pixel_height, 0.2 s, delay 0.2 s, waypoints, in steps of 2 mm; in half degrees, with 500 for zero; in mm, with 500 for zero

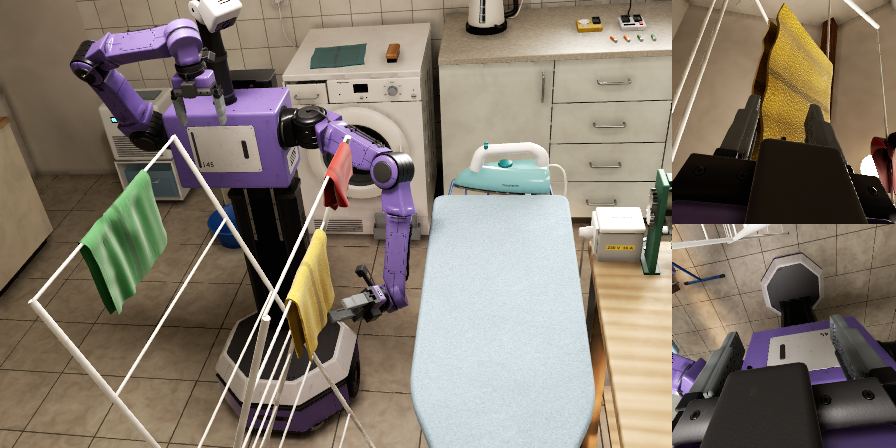R -425 749 1626, 0 100 0, -98 0 18, 94. L -127 1157 1327, -63 -41 -66, 65 -75 -16, 50. Camera 2028, -7 56 83, 99 12 0

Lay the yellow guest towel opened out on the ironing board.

R202118640 L332306445500499501500
